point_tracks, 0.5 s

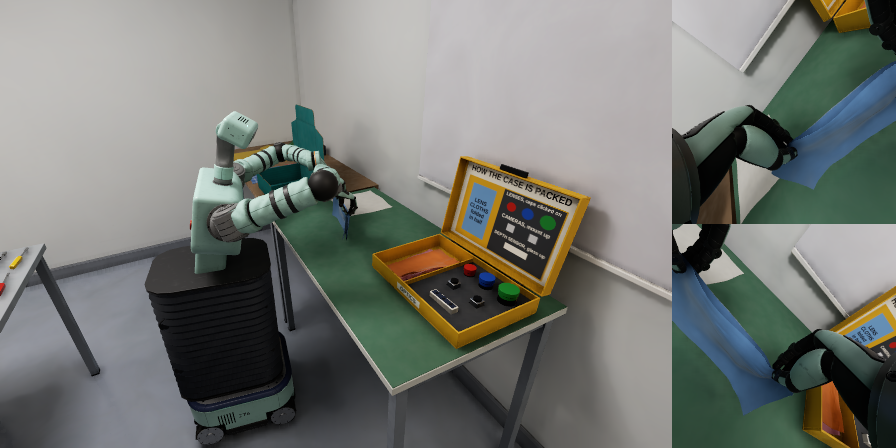R 47 -45 1420, 5 88 47, 95 -18 24, 0, tips 13 37 102, 18 48 105, 4 47 104. L 12 -121 1566, 5 88 47, -96 17 -23, 1, tips 13 -34 103, 18 -47 105, 4 -48 104. Base. Camera 1556, -4 -89 -46
0: (345.6, 184.1, 1.364)
1: (344.2, 212.3, 1.417)
2: (348.8, 211.5, 1.422)
3: (0.013, 0.037, 0.102)
4: (0.018, 0.048, 0.105)
5: (0.004, 0.047, 0.104)
10: (336.5, 170.3, 1.510)
11: (335.4, 196.3, 1.563)
12: (339.8, 195.6, 1.568)
13: (0.013, -0.034, 0.103)
14: (0.018, -0.047, 0.105)
15: (0.004, -0.048, 0.104)
base: (0.000, 0.000, 0.000)

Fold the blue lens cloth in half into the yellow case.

0: (344.9, 183.6, 1.366)
1: (343.6, 211.8, 1.419)
2: (348.2, 211.0, 1.424)
3: (0.014, 0.047, 0.098)
4: (0.017, 0.038, 0.101)
5: (0.004, 0.044, 0.103)
10: (335.8, 170.0, 1.512)
11: (334.9, 196.0, 1.566)
12: (339.2, 195.3, 1.570)
13: (0.013, -0.039, 0.101)
14: (0.017, -0.042, 0.103)
15: (0.004, -0.047, 0.104)
base: (0.011, -0.023, -0.022)
